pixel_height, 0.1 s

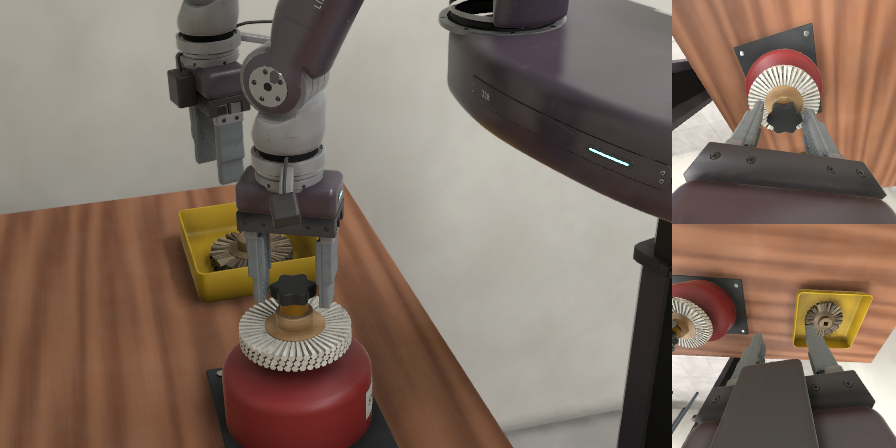R -144 462 1046, 0 100 0, -48 0 87, 58. L -52 513 844, -1 100 0, -98 -1 18, 55. Base. Camera 674, -1 46 89, 100 2 0

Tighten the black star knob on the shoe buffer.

R218160211 L293287161500447499500 B500500500
